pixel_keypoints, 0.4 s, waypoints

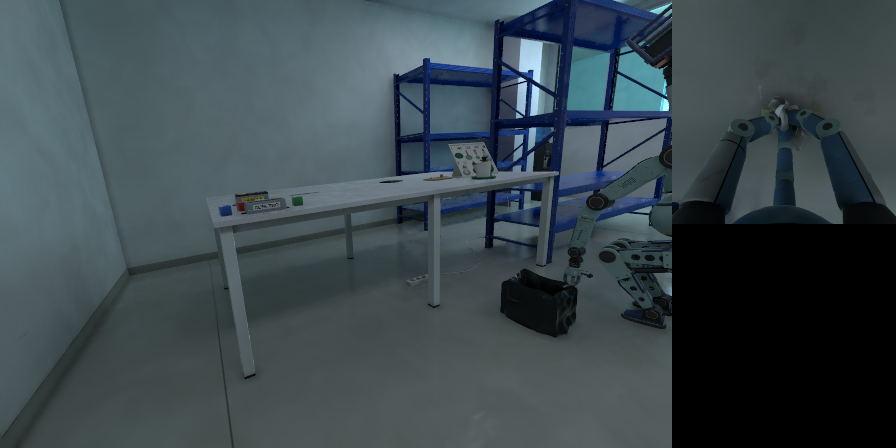R 1568 418 1870, 8 96 27, -99 5 10, 3, tips 0 -8 148, 8 6 148, -8 6 148. Base. Camera 947, -7 -97 -22

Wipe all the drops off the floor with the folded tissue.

R731569496728594497727594496t500508496i493494496m507494496 B500500500
